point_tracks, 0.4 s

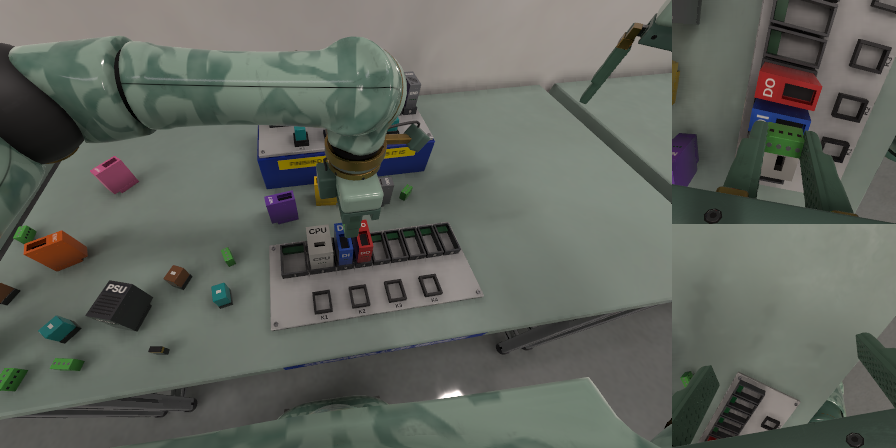R 421 -162 380, 0 57 82, 79 50 -35, 110. L 21 -5 427, -1 58 82, 17 81 -57, 27. Base. Head -7 55. Camera 469, 0 -57 -82
0: (743.1, -0.7, 0.281)
1: (585.3, 91.0, 0.402)
2: (695.6, 124.2, 0.357)
10: (353.0, 161.8, 0.329)
11: (351.3, 232.3, 0.414)
12: (345.5, 208.4, 0.440)
base: (0.000, 0.000, 0.000)
head: (-0.121, 0.961)

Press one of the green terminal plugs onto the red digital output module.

0: (743.1, -0.8, 0.281)
1: (585.3, 91.0, 0.402)
2: (695.6, 124.2, 0.357)
10: (373.2, 171.5, 0.339)
11: (366.1, 231.4, 0.431)
12: (363.4, 221.3, 0.442)
